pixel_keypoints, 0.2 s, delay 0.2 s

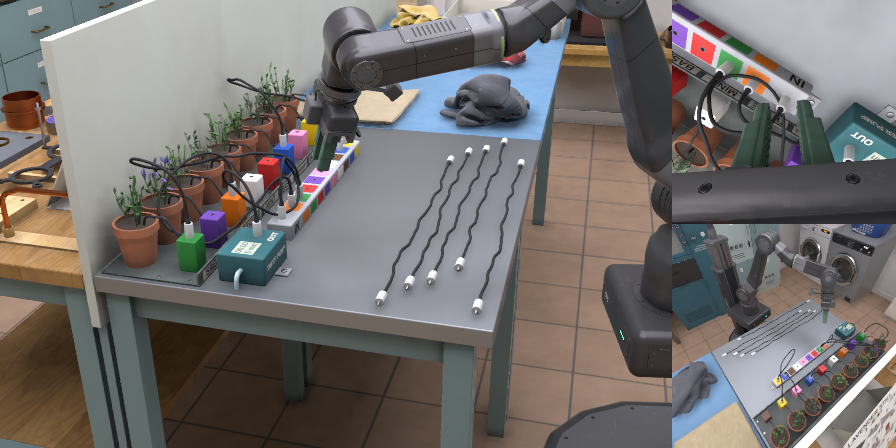R -24 -108 1363, -21 74 64, 24 67 -70, 20. Base. Camera 640, -3 -90 -43

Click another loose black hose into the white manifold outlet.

R530303539520377542531397545 B500500500
